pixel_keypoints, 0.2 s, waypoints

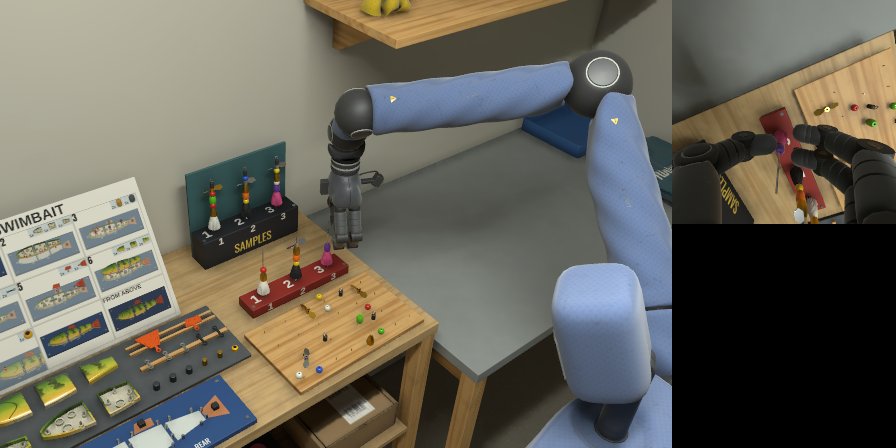R 10 30 1575, -5 81 59, 22 58 -78, 17, tips 0 -20 158, 15 19 160, -15 19 160. Base. Camera 1937, 5 -81 -59

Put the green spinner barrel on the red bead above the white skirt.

R513467491510528490512541493t500500500i500500500m500500500 B499501500
